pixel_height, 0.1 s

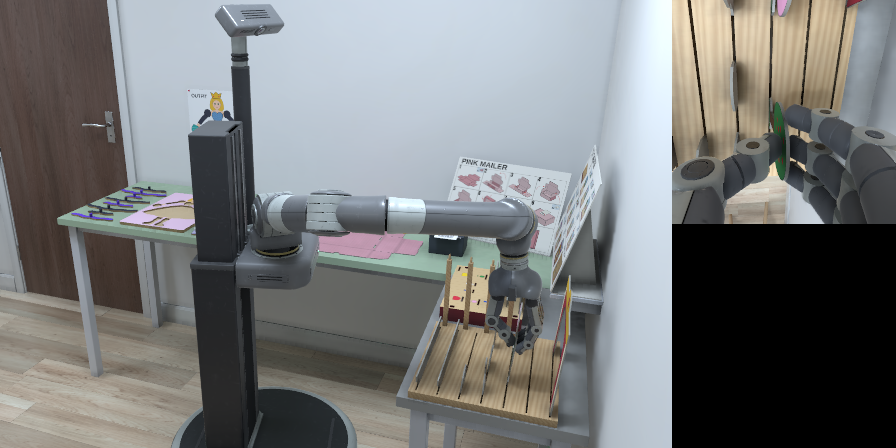R 408 728 1236, 12 99 -4, 93 -12 -33, 0, tips 0 -13 176, 30 9 178, 0 9 178, -30 9 178. Base. Camera 858, 0 35 94, 100 0 0

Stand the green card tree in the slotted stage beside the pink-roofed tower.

R515336131t500520490i500492496m500490496r500490495 B500500500
